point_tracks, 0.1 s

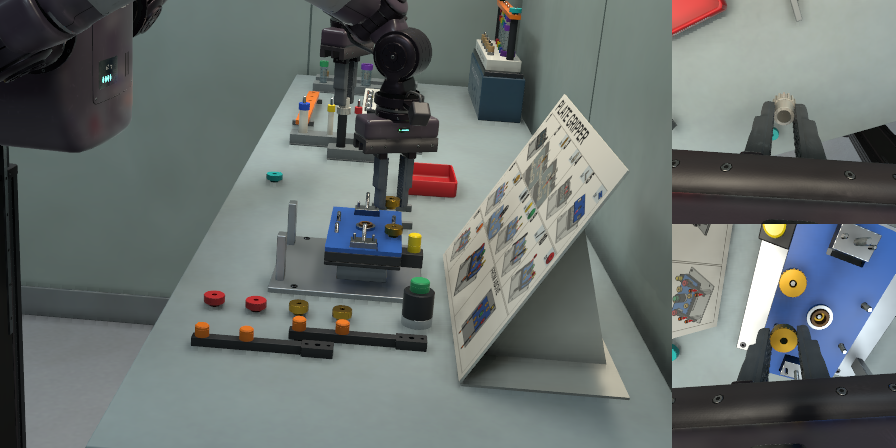R 79 -37 1449, -6 95 32, -94 5 -34, 24. L 14 -220 1750, -7 95 31, -48 25 -84, 17. Base. Camera 525, 6 -95 -32
0: (396.8, 115.6, 1.411)
1: (404.0, 196.7, 1.457)
2: (376.1, 198.1, 1.442)
10: (348.0, 26.7, 1.712)
11: (338.0, 97.9, 1.734)
12: (348.1, 94.9, 1.765)
base: (0.000, 0.000, 0.000)

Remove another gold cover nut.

0: (379.3, 112.6, 1.383)
1: (380.0, 196.5, 1.421)
2: (365.9, 195.8, 1.420)
10: (347.8, 26.5, 1.711)
11: (340.2, 97.0, 1.740)
12: (345.7, 95.4, 1.757)
